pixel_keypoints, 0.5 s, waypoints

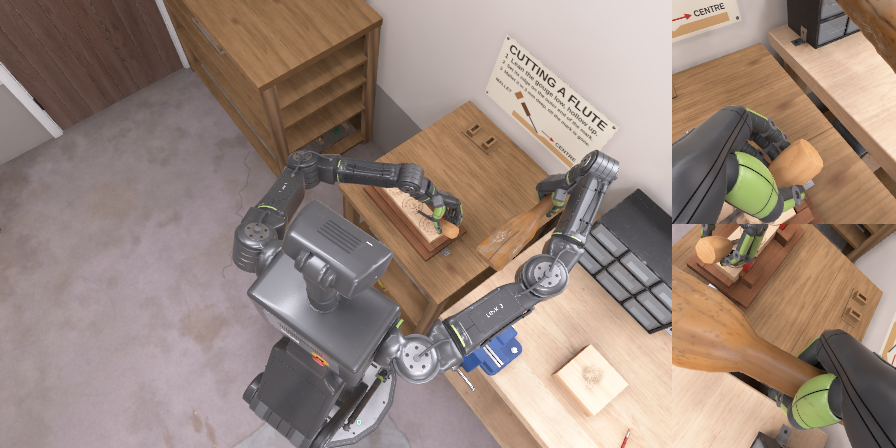R 569 -32 1296, 24 70 67, -54 -48 69, 0, tips 14 46 120, 21 44 123, 4 42 121, -12 47 122, -27 47 108. L 323 8 1414, 13 80 58, -90 34 -26, 32, tips 16 -21 124, 22 -69 125, 4 -68 125, -13 -63 121, -27 -65 109. Base. Camera 2278, -2 -42 -91

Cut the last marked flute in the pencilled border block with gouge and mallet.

R699425534695477536691470536t513534478i495467475m501494496l500499500 L609451500604506502615499499t503462486i499521494m501511496r500505499l500499500 B500500500
